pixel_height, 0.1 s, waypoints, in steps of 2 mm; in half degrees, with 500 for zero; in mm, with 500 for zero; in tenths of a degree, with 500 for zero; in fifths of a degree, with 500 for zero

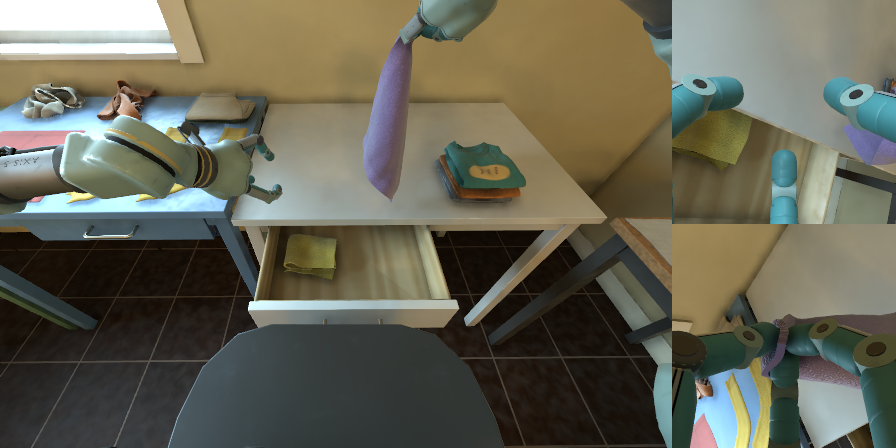R 130 110 492, -11 53 84, 7 85 -52, 3, tips 0 -11 144, 8 4 143, -7 4 143. L -141 335 419, 34 64 69, 28 -77 58, 56, tips 0 35 147, 31 -18 147, -32 -18 147. Base. Head 0 49. Camera 1296, 0 75 66, 100 0 0

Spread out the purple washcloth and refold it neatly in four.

R420027593499501499497t500506496i491495494m508495495 L262174480500499500499t500500500i500500500m500500500 B507498500 E499500
